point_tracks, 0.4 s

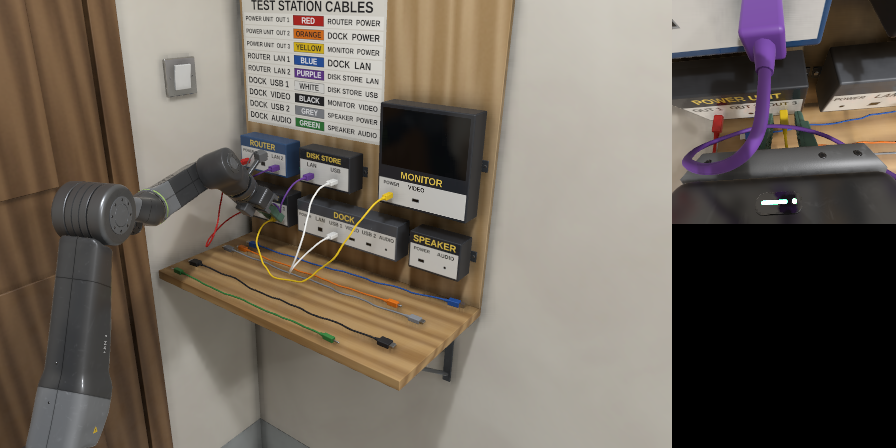R -156 -22 1441, 44 45 78, 79 23 -58, 30. Base. Camera 1426, 0 -93 -37
0: (245.7, 190.3, 1.348)
1: (265.4, 211.9, 1.455)
2: (279.8, 216.3, 1.427)
base: (0.000, 0.000, 0.000)

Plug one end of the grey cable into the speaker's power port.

0: (230.0, 182.8, 1.302)
1: (251.7, 205.3, 1.410)
2: (266.2, 209.8, 1.381)
